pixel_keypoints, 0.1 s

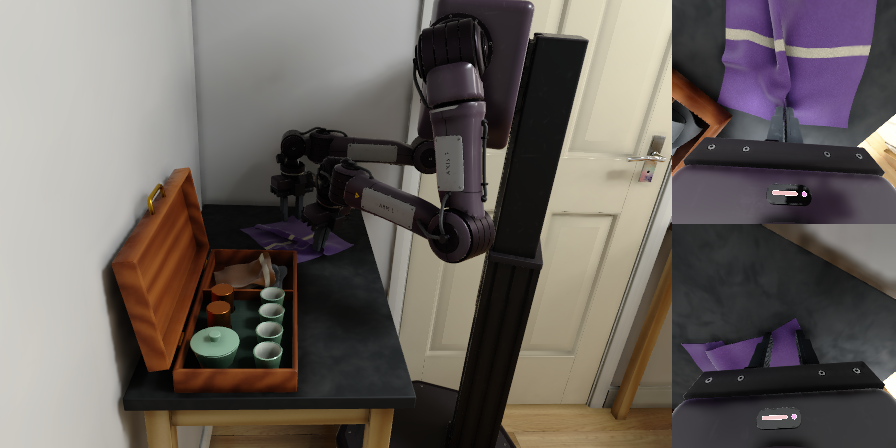R -126 -23 1448, -6 91 41, 84 -17 51, 33. L -42 51 1260, -22 80 56, 74 -24 63, 3. Base. Camera 600, 6 -91 -41

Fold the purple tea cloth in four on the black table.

R461427504449489503469484506 L492470500486527502478532498 B500500500
